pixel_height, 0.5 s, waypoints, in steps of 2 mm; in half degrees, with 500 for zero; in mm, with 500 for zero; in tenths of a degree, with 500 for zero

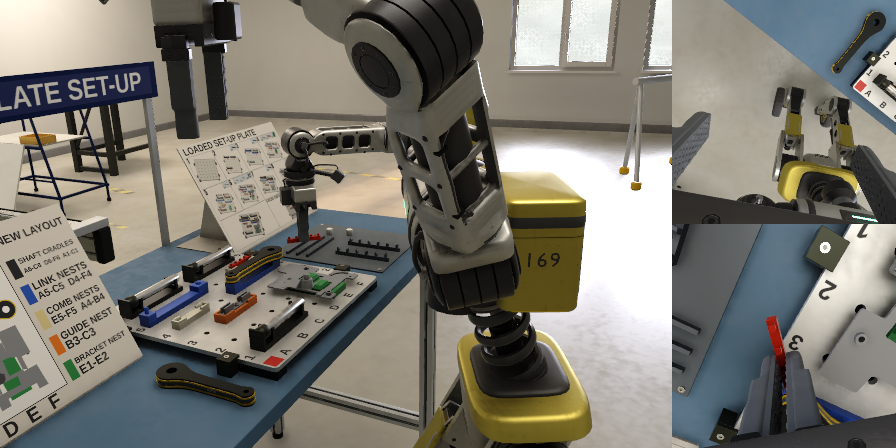R -90 448 1288, 0 100 0, 24 0 -97, 6. L -143 90 649, 0 100 0, 6 0 100, 110. Base. Camera 1403, -1 31 95, 100 4 0

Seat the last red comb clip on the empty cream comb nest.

R236263477500439501494 L203116657
